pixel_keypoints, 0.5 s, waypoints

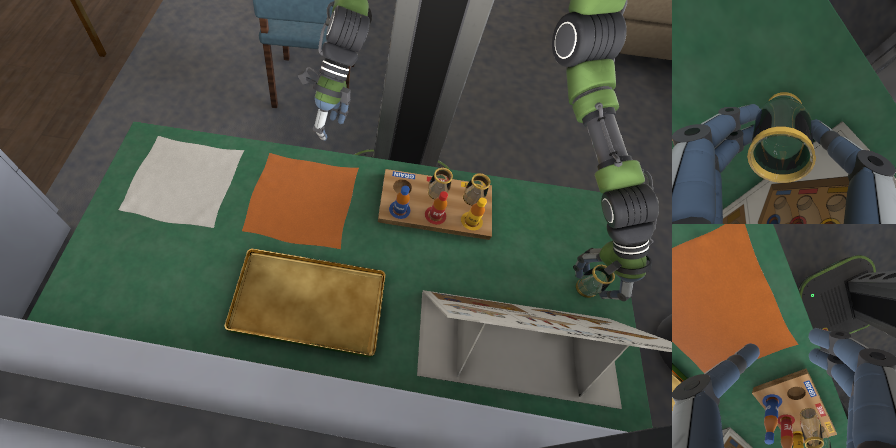R -14 -239 1095, -2 50 87, 49 -75 44, 50, tips 0 -34 145, 12 33 146, -12 33 147. L 584 131 1017, -3 50 87, 50 76 -42, 46, tips 0 32 145, 12 -32 146, -12 -30 147. Base. Camera 979, 2 -50 -86

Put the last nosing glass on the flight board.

R494297500487365502499340499t500500500i500500500m500501500 L776509455753563462737535457t500484496i500515497m500513497 B500500500
